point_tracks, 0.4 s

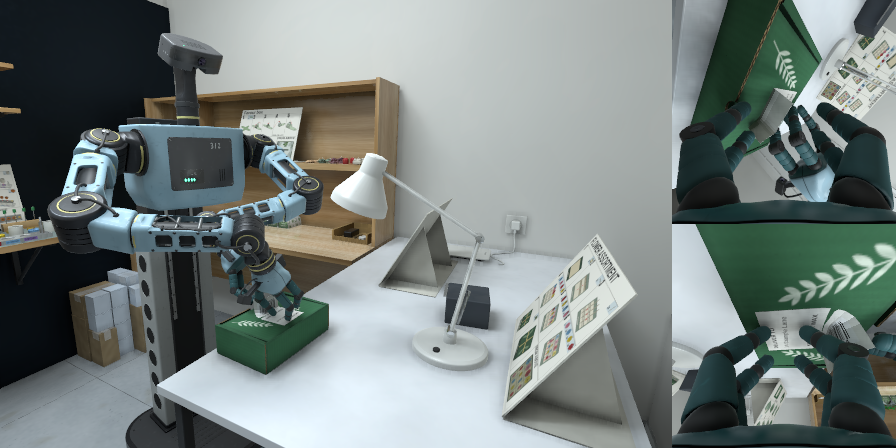R -121 196 858, 25 79 56, -84 -11 53, 28, tips 18 -21 131, 19 24 132, -19 19 131, -19 -20 131. L -179 156 908, 71 66 -23, 68 -73 0, 67, tips 18 42 131, 19 -42 131, -19 -42 131, -19 42 131. Base. Camera 1212, 1 -98 -21
0: (265.2, 269.8, 0.791)
1: (291.6, 308.9, 0.845)
2: (275.8, 304.1, 0.871)
3: (0.018, -0.021, 0.131)
4: (0.019, 0.024, 0.132)
5: (-0.019, 0.019, 0.131)
6: (-0.019, -0.020, 0.131)
10: (231.6, 252.7, 0.936)
11: (274.8, 272.9, 0.908)
12: (250.8, 298.6, 0.908)
13: (0.018, 0.042, 0.131)
14: (0.019, -0.042, 0.131)
15: (-0.019, -0.042, 0.131)
16: (-0.019, 0.042, 0.131)
base: (0.000, 0.000, 0.000)

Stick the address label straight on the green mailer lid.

0: (266.0, 273.8, 0.791)
1: (293.4, 312.7, 0.845)
2: (275.6, 307.1, 0.874)
3: (0.019, -0.031, 0.132)
4: (0.019, 0.020, 0.131)
5: (-0.019, 0.020, 0.131)
10: (238.4, 246.5, 0.960)
11: (274.6, 272.3, 0.930)
12: (261.5, 286.3, 0.934)
13: (0.019, 0.021, 0.131)
14: (0.019, -0.022, 0.131)
15: (-0.019, -0.022, 0.131)
16: (-0.019, 0.023, 0.131)
